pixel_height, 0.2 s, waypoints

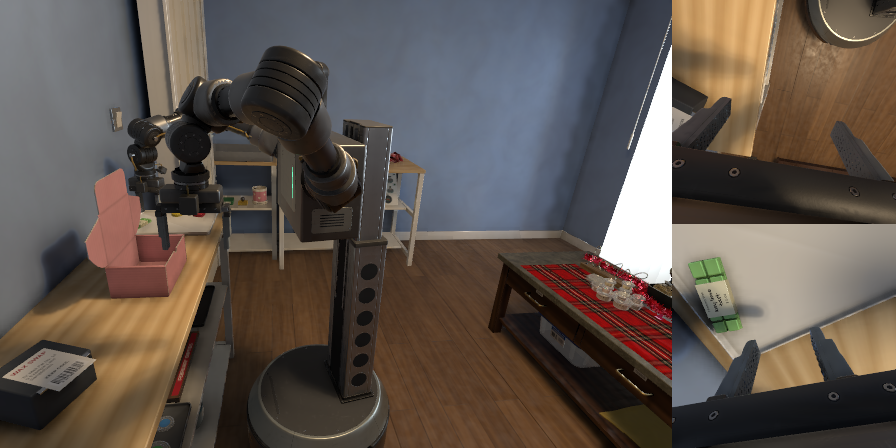R -665 475 1293, 1 100 0, 100 -1 -7, 56. L -273 326 699, 0 100 0, 99 0 15, 110. Base. Camera 569, 2 36 93, 100 -5 0

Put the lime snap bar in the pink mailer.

R144207082501505500500 L196242243500500500500 B500500500
